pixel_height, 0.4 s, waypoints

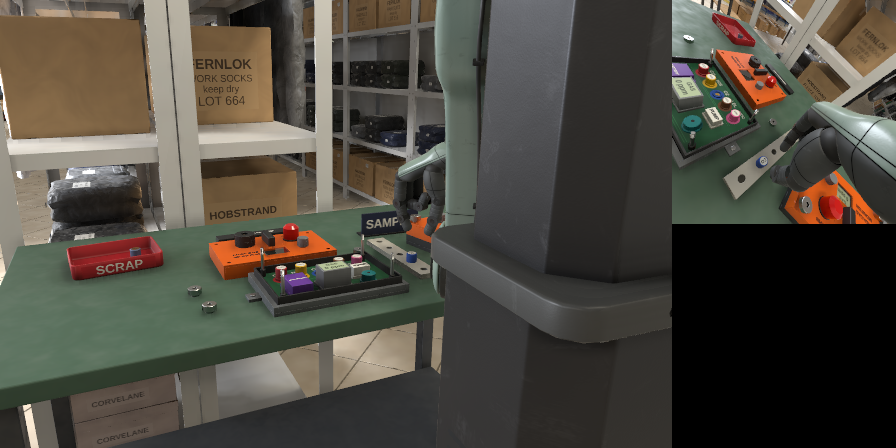R 155 286 972, 0 100 0, -74 0 68, 15, tips 19 32 149, 20 81 150, 8 52 89, -13 49 79. Base. Camera 367, 0 28 96, 100 0 0

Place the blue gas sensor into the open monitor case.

R414227076500500500499t500500500i500500500m500500500r500500500 B500500500
